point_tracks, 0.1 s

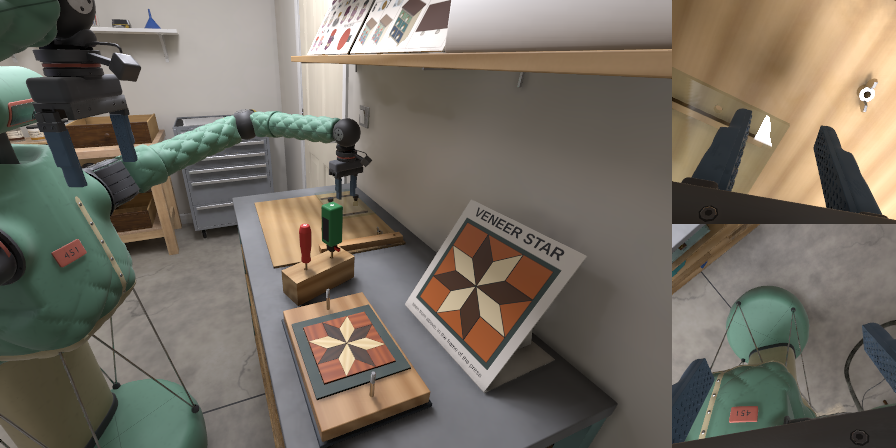R -345 -88 485, -1 89 45, -2 45 -89, 110. L 34 -104 1126, 0 89 45, -83 25 -50, 47. Camera 553, 0 -89 -45
0: (75.2, 75.6, 0.430)
1: (129.5, 152.5, 0.543)
2: (71.6, 178.2, 0.427)
10: (345.4, 159.0, 1.072)
11: (336.9, 195.0, 1.109)
12: (352.6, 191.0, 1.143)

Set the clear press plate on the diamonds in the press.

0: (75.2, 75.6, 0.430)
1: (129.5, 152.4, 0.543)
2: (71.6, 178.1, 0.427)
10: (339.7, 156.9, 1.123)
11: (331.1, 191.1, 1.163)
12: (347.3, 188.0, 1.191)
